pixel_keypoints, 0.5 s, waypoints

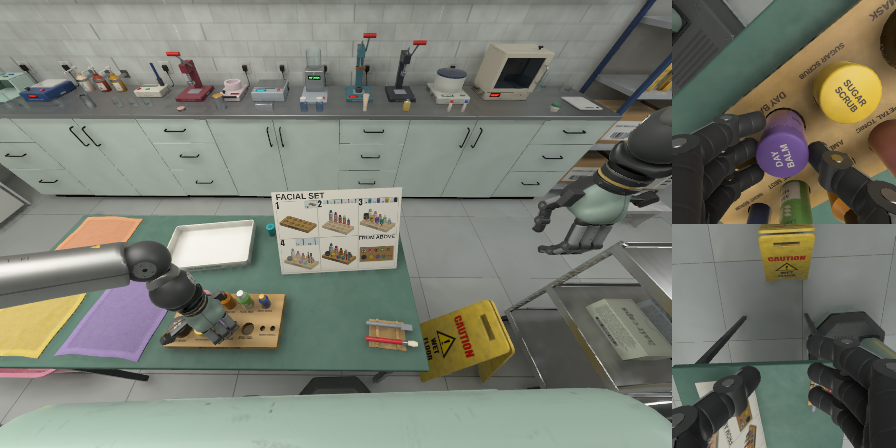R 459 27 484, 0 64 77, 3 77 -64, 36, tips 0 -28 145, 23 26 146, 0 26 146, -23 26 146. L -321 281 632, 3 64 76, -73 -51 46, 36, tips 0 26 145, 23 -23 146, 0 -27 147, -23 -22 146. Base. Camera 744, 0 -64 -77

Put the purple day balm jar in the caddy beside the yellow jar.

R760456501702502501718533501t500500500i500500500m500499500r500499500 L366625509383641503391656514t500498499i500499501m500504499r500499501 B500500500
